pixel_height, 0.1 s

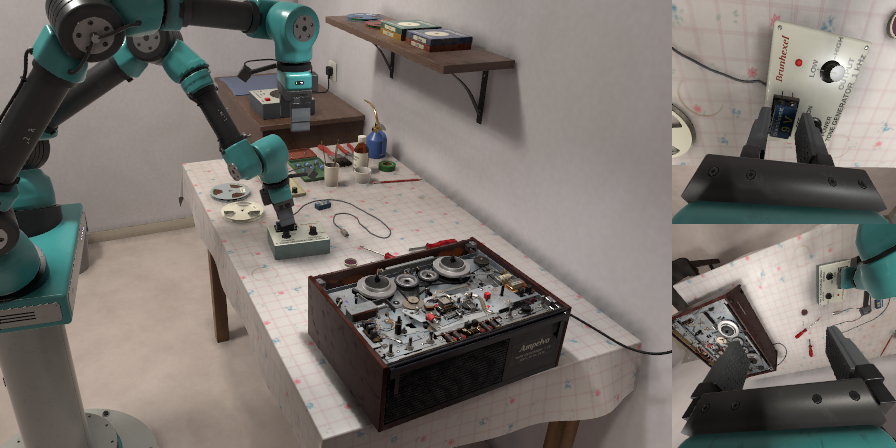R -79 396 1242, 0 100 0, -28 0 96, 94. L -119 739 1452, 20 98 6, 28 0 -96, 34. Camera 825, 1 46 89, 100 -2 0

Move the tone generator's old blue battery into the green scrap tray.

L285217083
